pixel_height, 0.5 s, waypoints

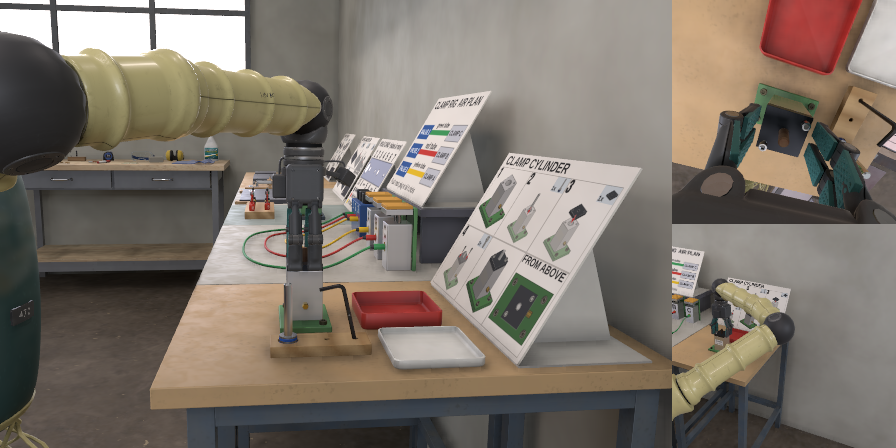R -50 206 939, 0 100 0, 12 0 -99, 68. Camera 315, 0 16 99, 100 -1 0

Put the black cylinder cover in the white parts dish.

R303255108500500500461
